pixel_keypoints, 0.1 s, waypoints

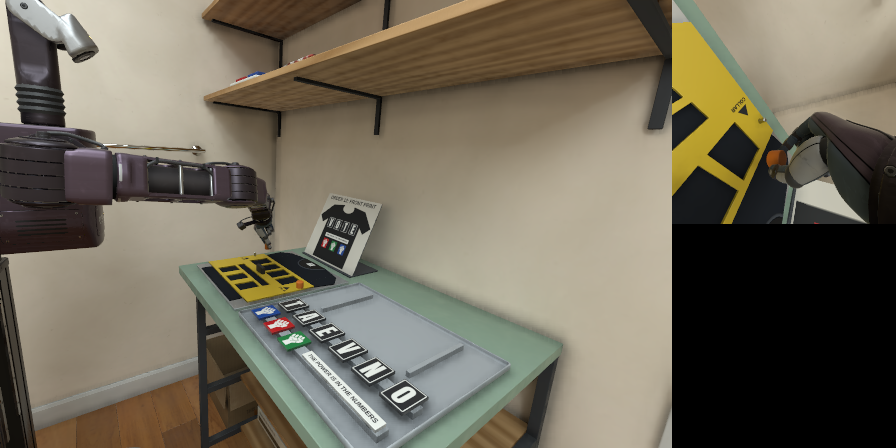R -237 72 1106, 30 87 39, -49 -21 85, 8, tips 12 25 104, 13 53 105, 6 38 52, -9 36 47, -18 35 43. Camera 1186, 6 -98 -21

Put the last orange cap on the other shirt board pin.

R407485528420530535419528526t501510497i501490497m500500500r501499501l501499500
